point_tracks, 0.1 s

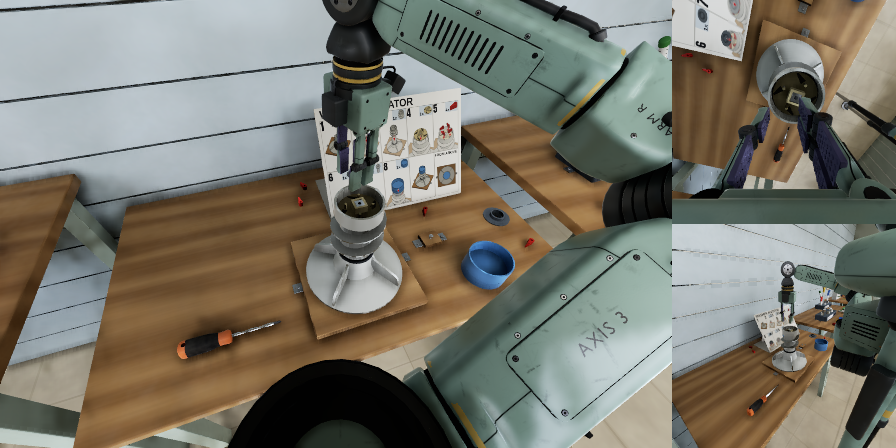R 27 -92 481, 0 66 75, 60 60 -53, 37. Base. Head 2 49. Camera 607, 0 -66 -75
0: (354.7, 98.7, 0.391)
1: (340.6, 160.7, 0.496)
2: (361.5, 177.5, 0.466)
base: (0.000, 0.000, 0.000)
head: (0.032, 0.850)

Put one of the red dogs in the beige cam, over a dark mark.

0: (325.6, 88.7, 0.421)
1: (323.6, 149.6, 0.525)
2: (330.6, 163.6, 0.497)
